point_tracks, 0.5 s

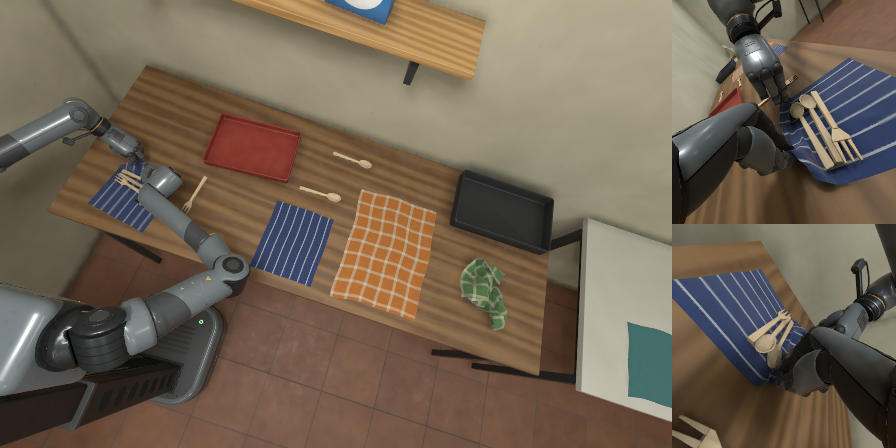R -594 -143 1161, 0 4 100, -92 -38 2, 0, tips 16 41 124, 24 52 125, 6 44 123, -14 43 56. L -704 -223 1172, -8 34 94, -93 -36 5, 0, tips 16 -36 125, 24 -51 125, 6 -49 125, -14 -43 56. Base. Camera 1146, 11 -33 -94
0: (144.4, 175.8, 1.041)
1: (166.8, 183.1, 1.161)
2: (161.5, 180.9, 1.161)
3: (0.016, 0.041, 0.124)
4: (0.024, 0.052, 0.125)
5: (0.006, 0.044, 0.123)
6: (-0.014, 0.043, 0.056)
10: (116.3, 139.9, 1.060)
11: (132.0, 158.5, 1.173)
12: (137.1, 160.5, 1.172)
13: (0.016, -0.036, 0.125)
14: (0.024, -0.051, 0.125)
15: (0.006, -0.049, 0.125)
16: (-0.014, -0.043, 0.056)
base: (0.000, 0.000, 0.000)

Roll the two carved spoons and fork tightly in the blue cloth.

0: (146.6, 172.3, 1.046)
1: (168.0, 181.6, 1.165)
2: (162.7, 179.4, 1.165)
3: (0.020, 0.069, 0.111)
4: (0.023, 0.035, 0.118)
5: (0.006, 0.035, 0.117)
6: (-0.013, 0.042, 0.056)
10: (116.8, 139.0, 1.062)
11: (132.4, 157.7, 1.175)
12: (137.5, 159.7, 1.174)
13: (0.018, -0.056, 0.118)
14: (0.023, -0.040, 0.121)
15: (0.006, -0.041, 0.121)
16: (-0.013, -0.042, 0.057)
